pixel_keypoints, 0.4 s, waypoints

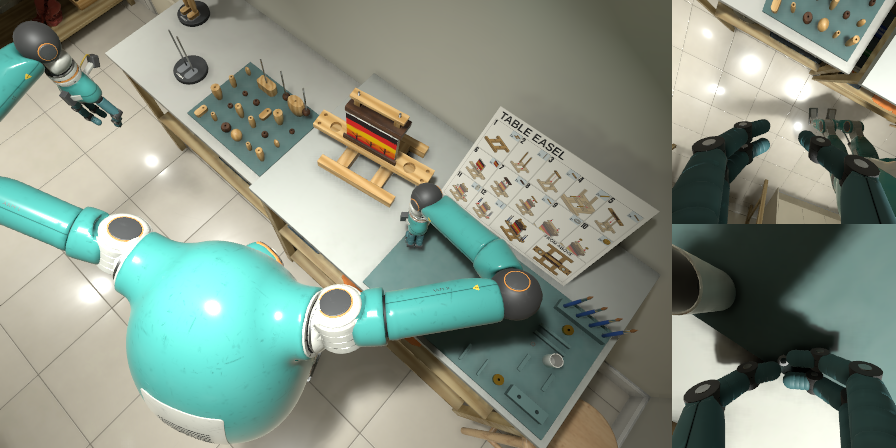R 218 25 1159, 3 36 93, -5 93 -36, 3, tips 0 -12 129, 12 11 130, -12 6 129. L -546 -251 965, 2 36 93, 95 30 -13, 30, tips 0 25 146, 12 -23 147, -12 -23 147. Base. Camera 1102, -2 -36 -93

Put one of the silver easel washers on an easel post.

R582486492575507491575513494t500503499i500497499m500499500 L241291500280345501264339500t500501500i500500500m500500500 B500500500
